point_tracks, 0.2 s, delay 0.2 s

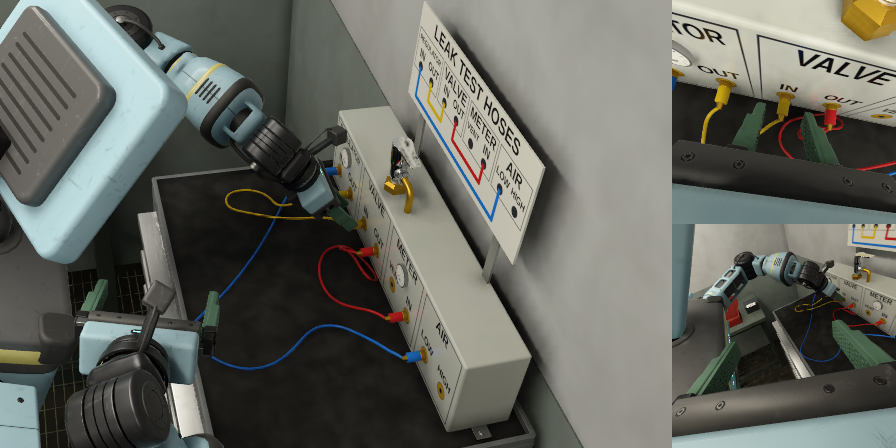R -195 81 971, -2 -43 90, 99 11 8, 110. L 15 -19 1507, 54 48 69, 28 67 -69, 43. Camera 1072, 9 -74 -67
0: (136.0, 359.9, 0.863)
1: (95.9, 290.9, 0.966)
2: (215.6, 303.8, 0.976)
10: (303.5, 175.2, 1.425)
11: (349.1, 224.6, 1.485)
12: (338.3, 199.9, 1.529)

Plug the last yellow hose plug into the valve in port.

0: (135.7, 359.9, 0.863)
1: (95.7, 290.9, 0.966)
2: (215.4, 303.8, 0.976)
10: (274.9, 148.6, 1.368)
11: (326.5, 209.1, 1.416)
12: (309.8, 168.5, 1.486)
